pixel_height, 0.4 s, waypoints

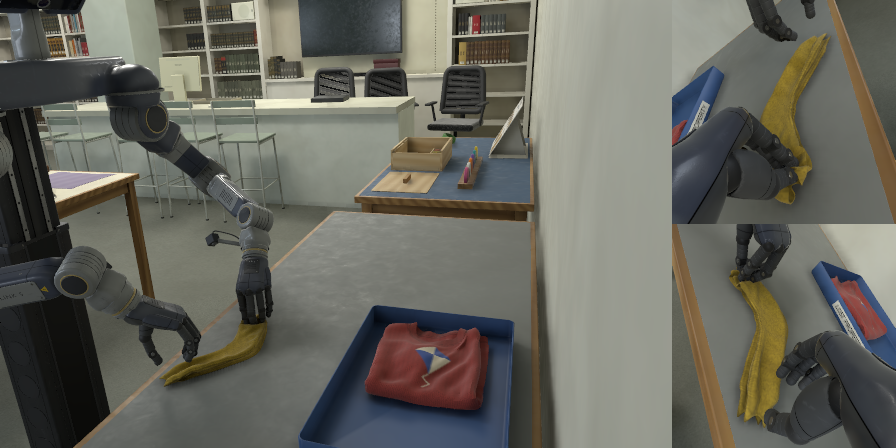R -340 541 866, 3 100 1, 91 -3 41, 36, tips 15 22 124, 21 72 125, 4 72 125, -13 73 122, -28 75 109. L -226 581 1061, 0 100 -9, -2 9 100, 0, tips 15 -41 125, 22 -52 126, 4 -52 125, -13 -47 122, -28 -49 109. Base. Camera 599, -2 32 95, 100 5 0

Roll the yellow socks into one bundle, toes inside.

R169353058500490500501t500500500i500500500m500500499r500500500l500500500 L249319014501500500500t505465482i497522490m500509495r500500500l500500500 B500500500
